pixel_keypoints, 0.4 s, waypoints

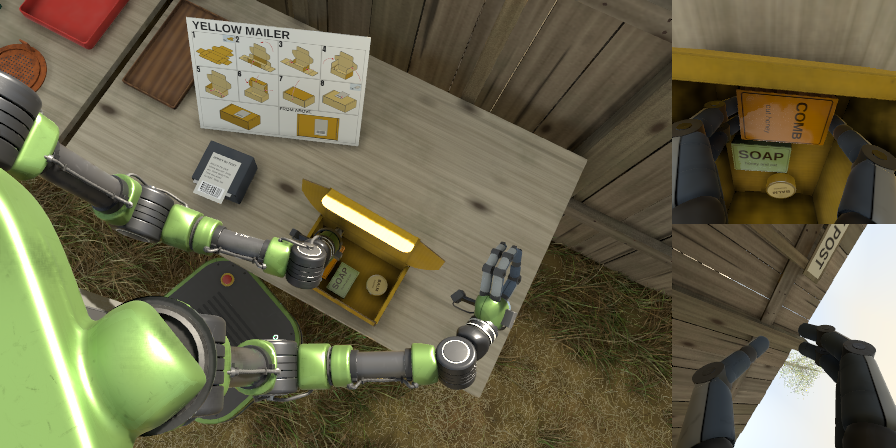R 338 58 1048, 33 -94 -1, -63 -21 -75, 32, tips 0 -25 145, 12 24 147, -12 23 146. L -25 83 1331, 0 26 97, 51 -83 23, 90, tips 0 55 145, 12 -52 146, -12 -52 147. Base. Camera 2179, 0 -27 -96

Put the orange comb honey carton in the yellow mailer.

R653631500677547498669540502t500500500i500500500m500500500 L488534503501520503476580502t500502500i500499500m500499500 B500500500
